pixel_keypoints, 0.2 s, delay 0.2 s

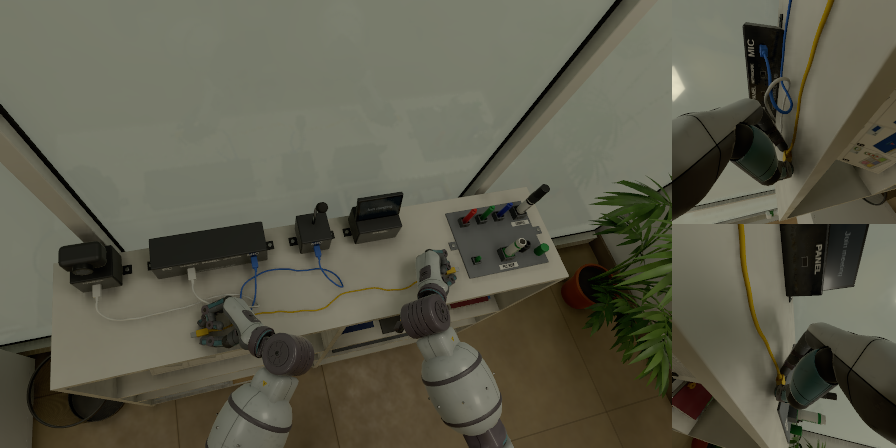R 299 125 1142, 68 8 73, -26 -90 34, 7, tips 21 39 153, 23 79 155, 9 54 93. L -303 248 997, -84 39 37, 27 90 -33, 9, tips 20 -37 153, 23 -79 155, 9 -54 93. Camera 1054, 13 -43 -90

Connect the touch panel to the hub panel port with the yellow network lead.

R587568501611573502608563500t500506500i501489499m500501500 L408633501370663502369651499t502491500i501512500m500500500
